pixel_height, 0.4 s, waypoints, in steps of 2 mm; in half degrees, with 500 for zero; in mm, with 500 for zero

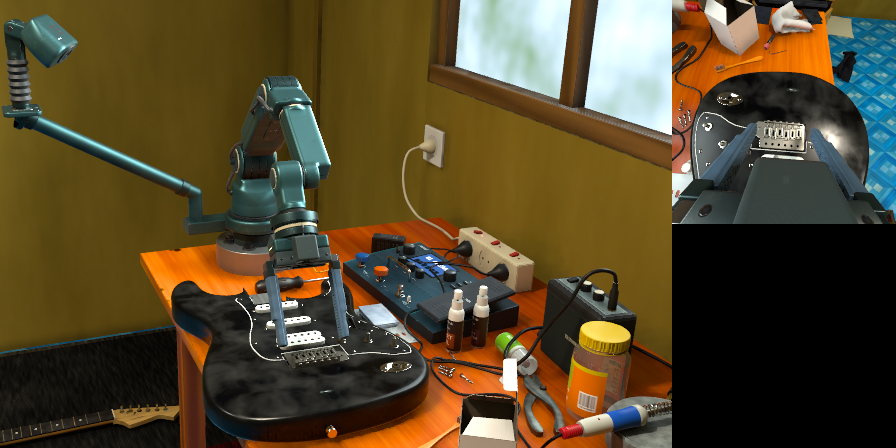R -16 556 1085, 19 82 -53, -94 0 -34, 79. Camera 1359, 1 34 94, 100 -3 0

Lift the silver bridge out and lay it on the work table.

R313348391500500500500
